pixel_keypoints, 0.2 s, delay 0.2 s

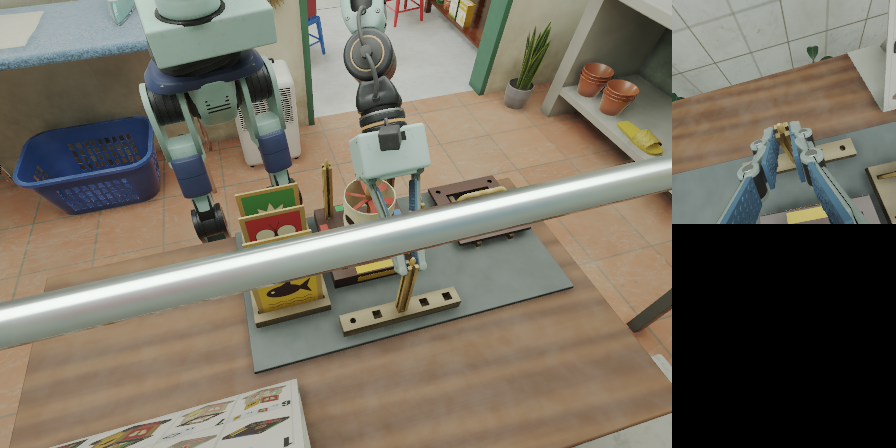R 104 49 566, 20 97 10, -96 22 -16, 16. Camera 1434, -1 -63 -77

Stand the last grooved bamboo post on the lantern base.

R555425497577545495564550499
